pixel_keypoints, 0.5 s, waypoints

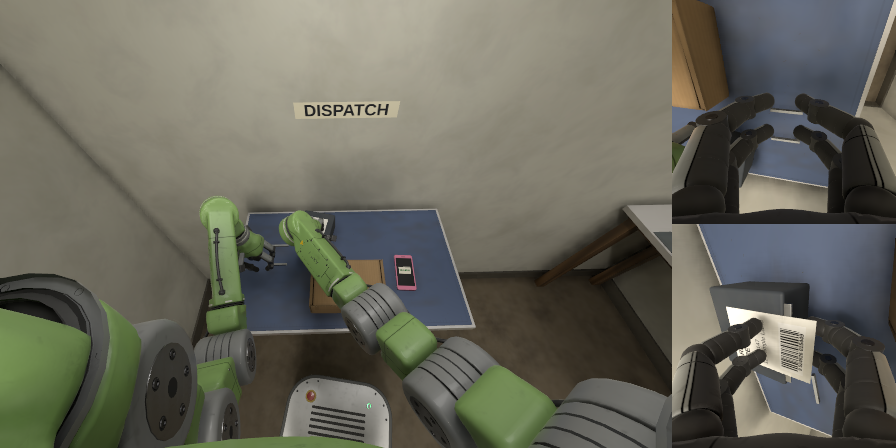R -74 43 925, 10 12 99, -18 98 -10, 40, tips 19 -28 146, 18 28 147, -18 28 147, -18 -28 147. L -227 119 803, 17 57 81, -99 12 12, 19, tips 19 18 147, 18 -17 147, -18 -18 147, -18 18 146. Base. Camera 1621, 0 -58 -81

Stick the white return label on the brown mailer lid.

R470513485479507486477526489t500508500i500490500m500490500r500509500 L409526500419557500434554499t500500500i500500500m500500500r500500501 B500501500
